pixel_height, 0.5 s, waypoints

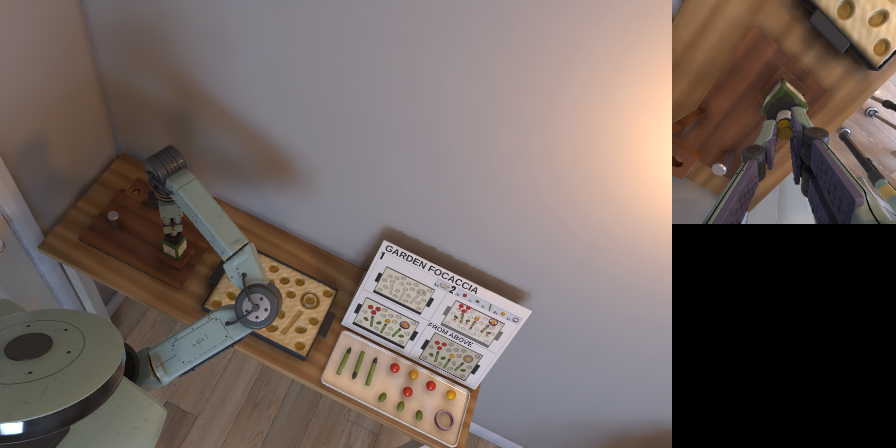R -179 1201 694, 0 100 0, 28 0 -96, 12. Base. Camera 1397, 17 84 52, 98 -20 0

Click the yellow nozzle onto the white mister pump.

R171223193500500500514 B500500500
